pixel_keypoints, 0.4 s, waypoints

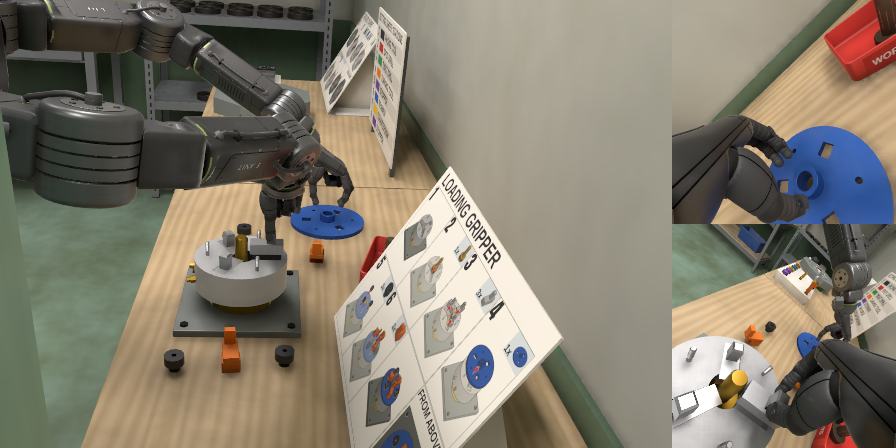R -102 12 1023, -11 89 44, -6 -45 89, 3, tips 13 28 104, 13 50 105, 6 38 53, -9 35 47, -18 35 43. L -15 -48 1352, -7 90 43, -99 -2 -12, 38, tips 12 -14 104, 20 -65 105, 5 -64 105, -8 -34 56, -18 -33 50. Base. Camera 1447, 7 -90 -43

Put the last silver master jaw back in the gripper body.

R439403498434515500434507496t501511496i502489496m500500500r501499501l501499501 L495380499479464499505465498t500500500i500500500r500500500l500500500 B500500500
